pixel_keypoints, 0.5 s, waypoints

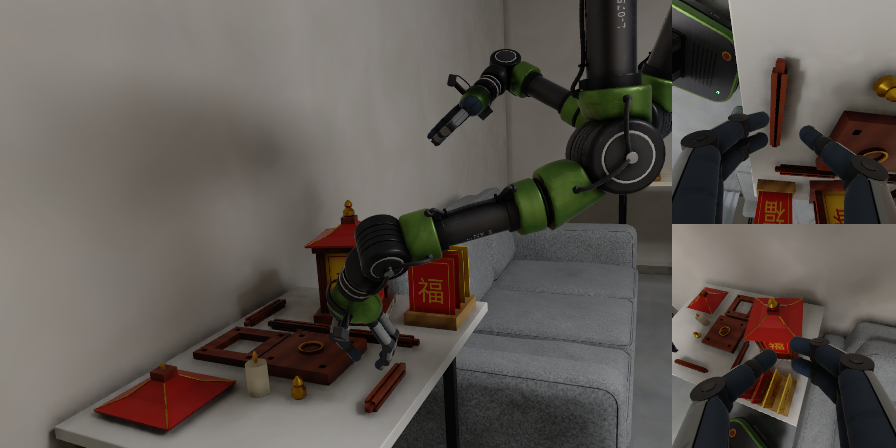R 239 -205 1355, -71 68 21, 10 -20 97, 13, tips 0 -16 145, 12 14 146, -12 14 146. L 55 223 974, 23 85 48, -89 -2 45, 30, tips 0 24 146, 12 -23 146, -12 -23 146. Base. Camera 1299, -8 -98 -19

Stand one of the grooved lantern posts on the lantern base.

R637315500600370498599369503t500500500i500500500m500500500 L520629487523709486548714489t500500500i500500501m500500501 B500500500
